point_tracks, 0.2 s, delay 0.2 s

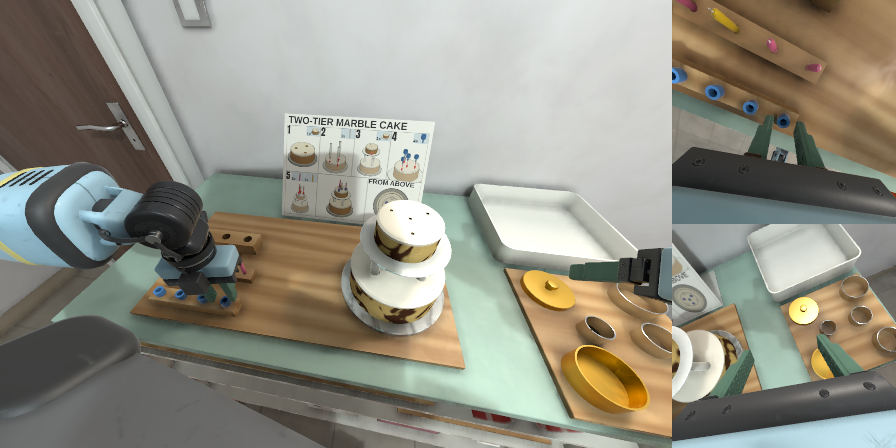R 368 76 282, 20 20 96, 94 25 -25, 88. L -225 139 442, 0 73 69, 100 -4 4, 30. Base. Head 20 43. Camera 473, 0 -73 -68
0: (796.0, 293.2, 0.167)
1: (575.7, 270.5, 0.296)
2: (684.1, 297.3, 0.269)
10: (195.0, 255.4, 0.360)
11: (233.6, 293.0, 0.443)
12: (208.0, 294.2, 0.441)
base: (0.000, 0.000, 0.000)
head: (0.346, 0.750)

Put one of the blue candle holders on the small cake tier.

0: (795.8, 293.1, 0.167)
1: (575.6, 270.4, 0.296)
2: (684.0, 297.3, 0.269)
10: (200.1, 262.7, 0.373)
11: (236.7, 297.8, 0.457)
12: (211.9, 299.1, 0.455)
head: (0.345, 0.750)
